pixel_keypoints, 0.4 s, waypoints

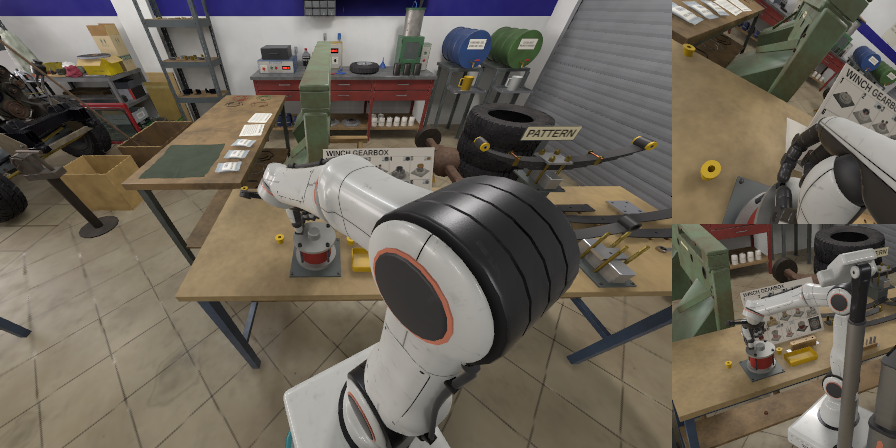R -107 10 778, 0 73 69, 24 -67 70, 0, tips 23 54 154, 31 80 158, 9 62 96, -14 58 85, -30 58 77. Base. Camera 650, 0 -73 -69

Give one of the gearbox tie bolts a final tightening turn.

R463461499463508496468500503t503516491i499481489m500500495r499501495l500501496 B500500500
